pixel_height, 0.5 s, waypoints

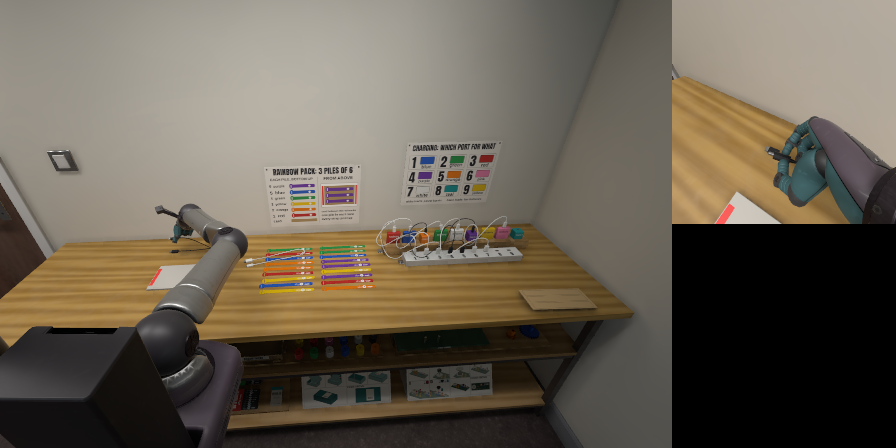R -675 729 1073, -49 87 -12, -24 0 97, 1, tips 18 35 106, 19 57 108, 7 45 63, -10 43 56, -22 42 51. Base. Camera 823, 0 52 85, 100 0 0

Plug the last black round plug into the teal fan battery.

R177200271495546500499t503518490i504483489m500500500r500501500l500500500 B500500500
